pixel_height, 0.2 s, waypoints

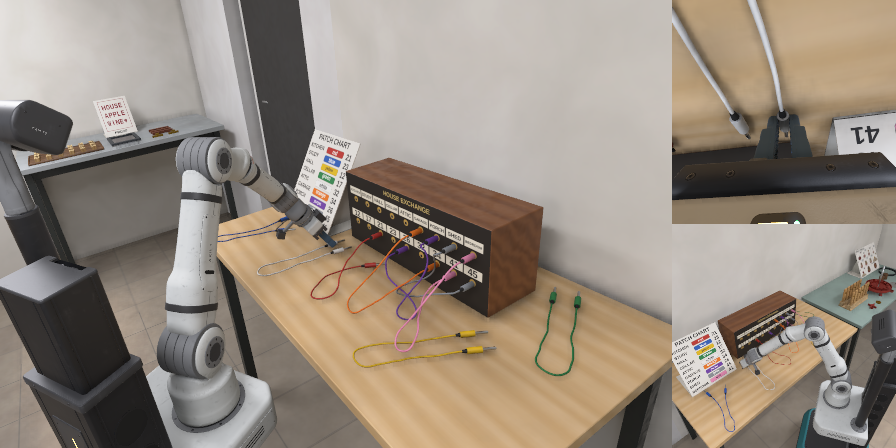R -88 666 1272, 53 82 22, -41 1 91, 12. Base. Camera 682, -5 43 90, 99 11 0

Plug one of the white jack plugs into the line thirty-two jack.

R329236033501500500488 B500500500
